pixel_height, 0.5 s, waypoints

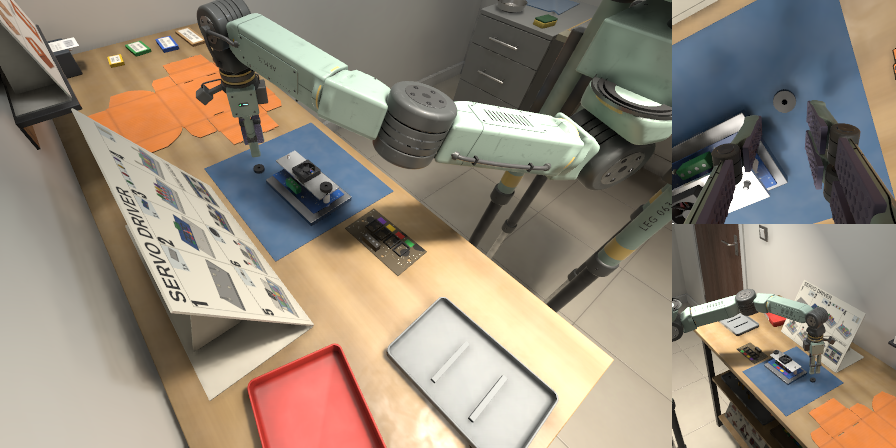R -179 478 613, 1 100 0, -23 0 97, 36. Base. Camera 564, 1 78 62, 100 -1 0

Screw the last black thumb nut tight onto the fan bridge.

R257164021499477501500 B500500500
